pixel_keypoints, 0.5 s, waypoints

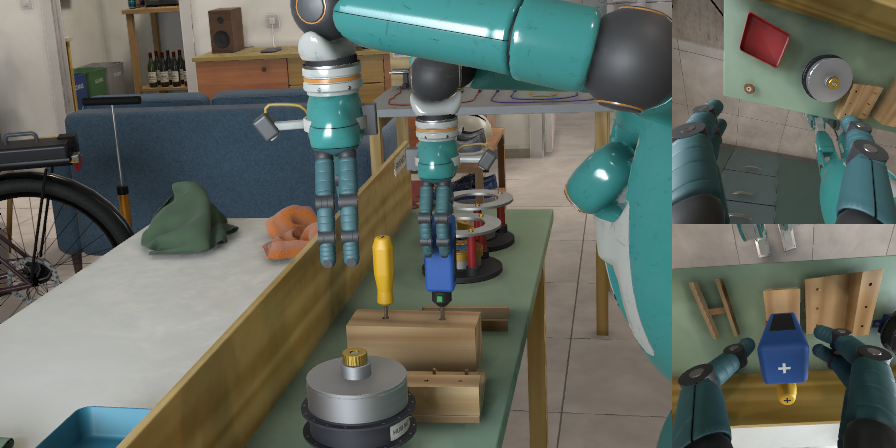R 151 21 1575, 6 97 25, -25 26 -93, 65, tips 0 -41 146, 12 40 147, -12 40 147. L 9 8 1140, 7 96 26, 7 -26 96, 126, tips 0 75 145, 12 -74 147, -12 -74 147. Base. Camera 637, -7 -96 -26

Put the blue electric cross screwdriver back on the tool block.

R620323482628436487618461478t500493500i500507500m500507500 L499340500
